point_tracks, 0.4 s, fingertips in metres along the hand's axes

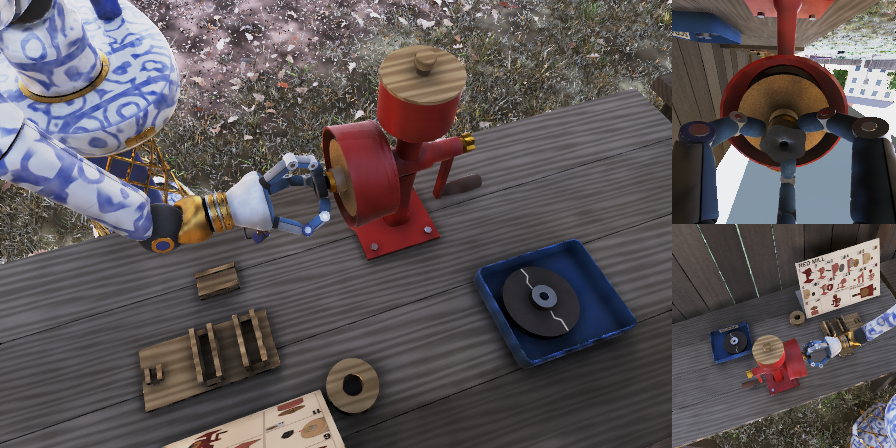R -19 -64 711, 94 -28 18, -29 -95 6, 43, tips 0 -30 133, 29 8 133, -23 19 133. Base. Camera 734, -1 -54 -84
0: (247.6, 203.2, 0.689)
1: (328.7, 201.6, 0.709)
2: (316.8, 163.2, 0.713)
3 thumb: (0.000, -0.030, 0.133)
4 index: (0.029, 0.008, 0.133)
5 middle: (-0.023, 0.019, 0.133)
base: (0.000, 0.000, 0.000)

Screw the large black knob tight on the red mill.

0: (241.1, 205.0, 0.688)
1: (323.6, 206.8, 0.708)
2: (309.5, 161.2, 0.712)
3 thumb: (0.000, -0.037, 0.138)
4 index: (0.035, 0.016, 0.139)
5 middle: (-0.032, 0.022, 0.139)
